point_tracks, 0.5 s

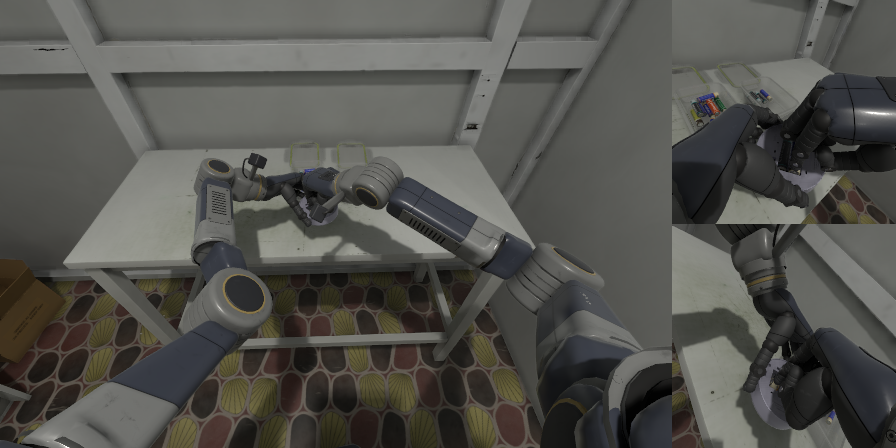R -52 -41 694, -18 48 86, -65 -71 26, 0, tips 21 44 80, 17 48 124, 6 43 74, -10 40 66, -22 38 60. L -51 -42 722, 71 63 31, -34 69 -64, 89, tips 13 3 125, 21 -101 124, 4 -100 125, -12 -91 121, -27 -92 108. Camera 597, 0 -69 -72
0: (319.5, 173.6, 0.591)
1: (315.5, 208.5, 0.692)
2: (310.1, 202.6, 0.697)
3: (0.021, 0.044, 0.080)
4: (0.017, 0.048, 0.124)
5: (0.006, 0.043, 0.074)
6: (-0.010, 0.040, 0.066)
7: (-0.022, 0.038, 0.060)
10: (276.3, 172.2, 0.685)
11: (305.1, 221.2, 0.687)
12: (322.5, 191.9, 0.756)
13: (0.013, 0.003, 0.125)
14: (0.021, -0.101, 0.124)
15: (0.004, -0.100, 0.125)
16: (-0.012, -0.091, 0.121)
17: (-0.027, -0.092, 0.108)

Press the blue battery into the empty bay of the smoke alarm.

0: (321.4, 180.3, 0.607)
1: (317.5, 213.7, 0.707)
2: (312.2, 207.9, 0.712)
4: (0.018, 0.044, 0.122)
5: (0.006, 0.043, 0.075)
6: (-0.010, 0.040, 0.067)
7: (-0.022, 0.038, 0.059)
10: (275.7, 171.0, 0.683)
11: (306.1, 217.7, 0.690)
12: (320.9, 192.7, 0.749)
13: (0.020, -0.035, 0.126)
14: (0.020, -0.073, 0.126)
15: (0.004, -0.084, 0.125)
